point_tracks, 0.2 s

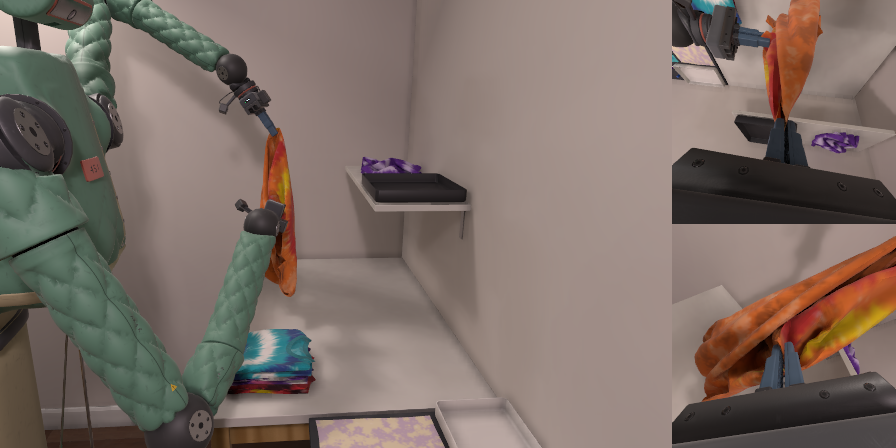R -173 -17 1397, 5 -10 99, 34 -93 -12, 4. L -183 -272 1410, 55 82 17, 8 -25 96, 3. Base. Camera 1472, 2 -96 -27
0: (267.6, 221.3, 1.277)
1: (274.2, 221.0, 1.398)
2: (276.9, 213.2, 1.395)
10: (248.8, 95.4, 1.390)
11: (273.5, 130.2, 1.421)
12: (271.9, 130.8, 1.399)
base: (0.000, 0.000, 0.000)

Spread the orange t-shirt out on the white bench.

0: (268.8, 216.4, 1.259)
1: (273.5, 219.4, 1.380)
2: (277.7, 211.4, 1.378)
10: (248.7, 95.3, 1.390)
11: (273.3, 130.2, 1.420)
12: (271.9, 130.7, 1.400)
